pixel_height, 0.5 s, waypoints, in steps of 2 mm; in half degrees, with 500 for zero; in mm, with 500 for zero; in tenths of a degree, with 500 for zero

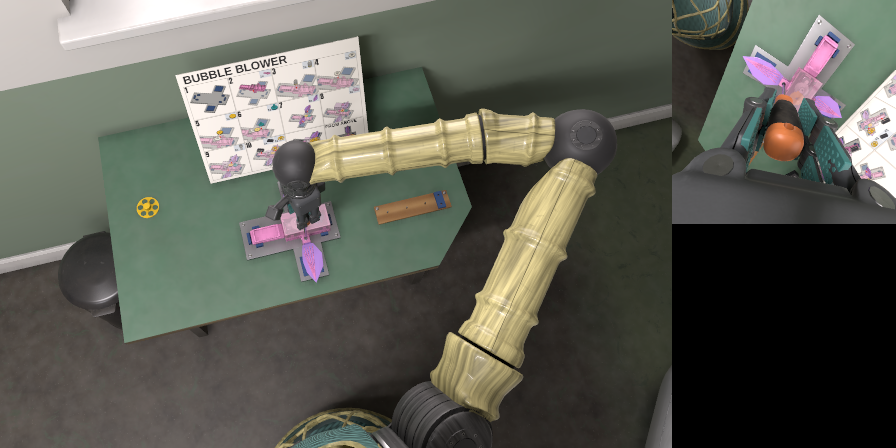R -74 1197 471, 0 100 0, -49 0 87, 30. Base. Camera 2141, 0 94 35, 100 0 0

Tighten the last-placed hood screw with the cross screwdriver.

R303213471501620500490 B500500500
